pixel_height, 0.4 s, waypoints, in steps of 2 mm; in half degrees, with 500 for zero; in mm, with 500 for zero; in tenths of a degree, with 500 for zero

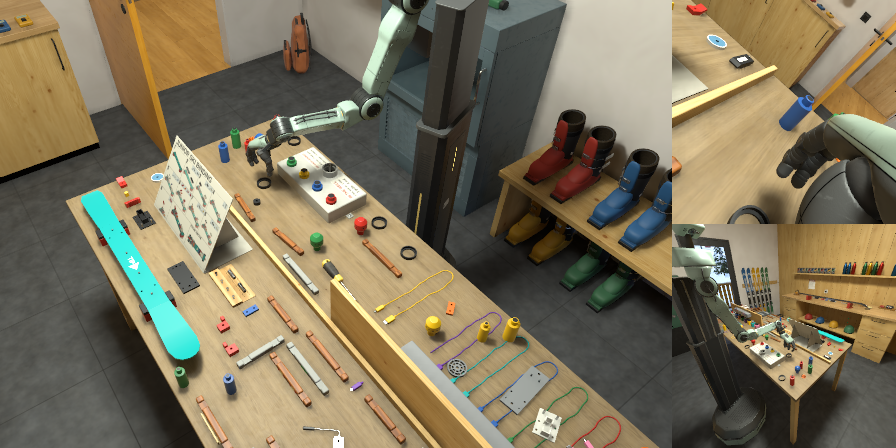R -288 1384 1690, 0 100 0, -70 0 72, 76, tips 20 9 149, 30 104 150, 8 104 150, -13 48 80. Base. Camera 2298, 0 71 71, 100 0 0

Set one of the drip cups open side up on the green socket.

R262181419500500501501t500500500i500500500m500500500r499500499
